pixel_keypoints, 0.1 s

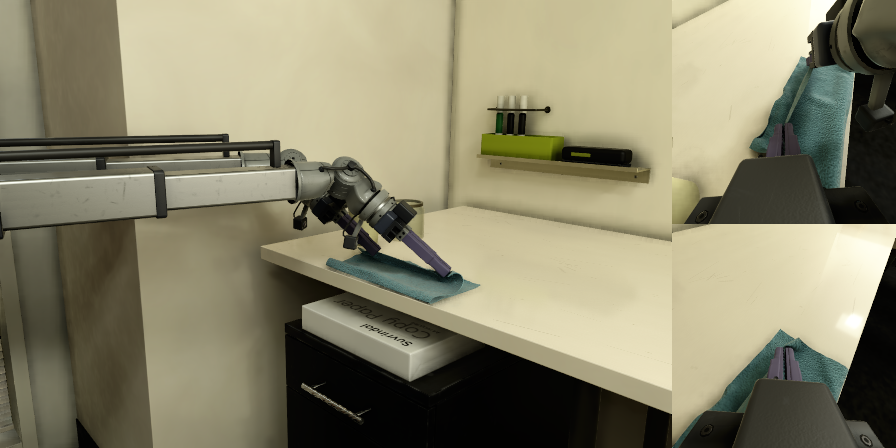R 187 78 1011, 73 68 -10, -32 21 -92, 2. L 73 48 1141, 70 69 -18, -42 20 -89, 2. Camera 1068, 0 -98 -22

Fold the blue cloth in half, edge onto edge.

R556495500607560505604568495 L493473500532537496538532505
